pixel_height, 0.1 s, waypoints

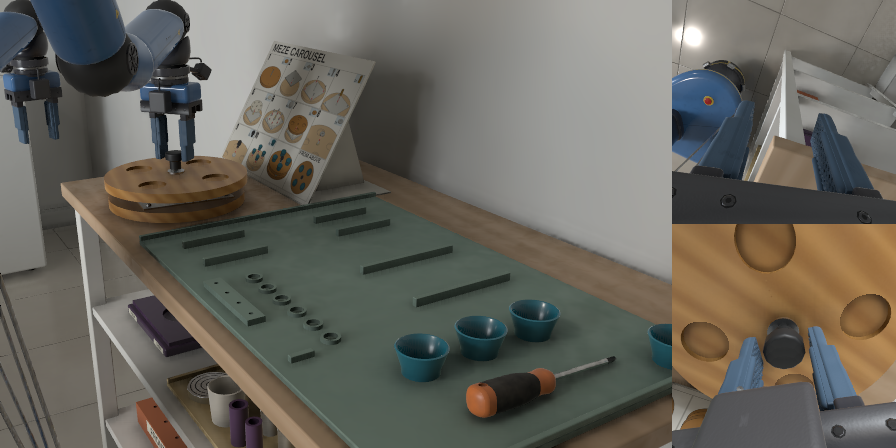R -285 336 1314, 0 100 0, -95 0 33, 41. L -593 347 1496, 0 100 0, 74 0 67, 50. Base. Camera 429, 0 34 94, 100 0 0

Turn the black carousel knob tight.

R173151093500501500460 L038134082 B500500500
